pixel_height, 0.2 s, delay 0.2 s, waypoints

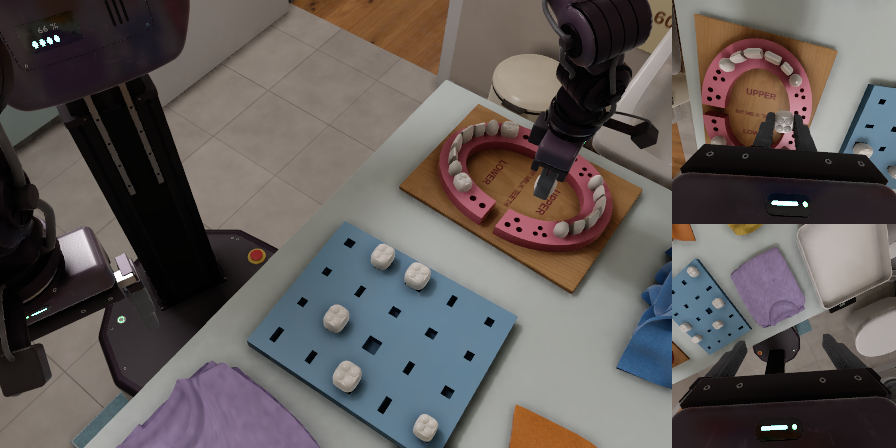R -225 499 218, 1 100 0, -87 1 -49, 110. L 304 723 573, 0 100 0, -53 0 -85, 26. Base. Camera 831, -1 82 57, 100 1 0

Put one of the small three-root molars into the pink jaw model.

R081347331500500500500 L571163107500530500474 B500500500
